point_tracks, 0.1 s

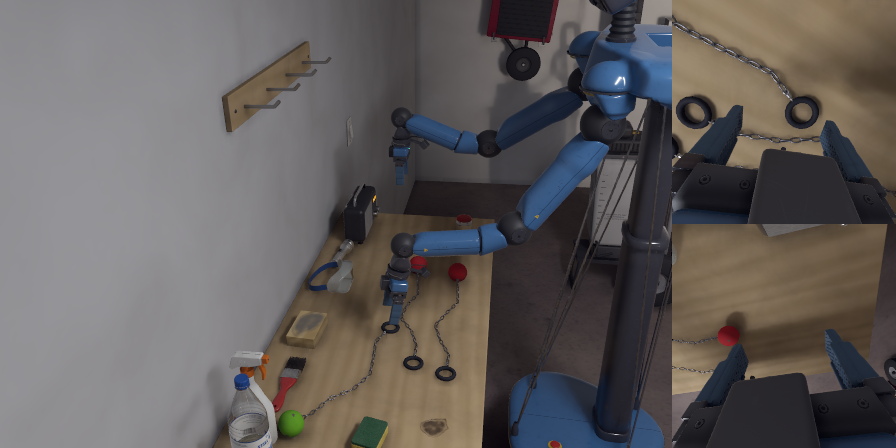R 246 -177 2320, 6 89 44, 24 -44 86, 94. L 167 264 1899, -13 91 40, -10 -42 90, 94. Camera 1180, -6 -89 -44
0: (400.8, 144.5, 2.266)
1: (398.8, 181.1, 2.271)
2: (403.5, 169.5, 2.369)
10: (396.5, 275.5, 1.850)
11: (386.5, 300.0, 1.950)
12: (393.3, 320.4, 1.847)

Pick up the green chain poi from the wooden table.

0: (400.8, 144.5, 2.266)
1: (398.8, 181.1, 2.270)
2: (403.5, 169.5, 2.369)
10: (398.5, 274.3, 1.882)
11: (387.5, 298.2, 1.982)
12: (395.2, 318.4, 1.880)
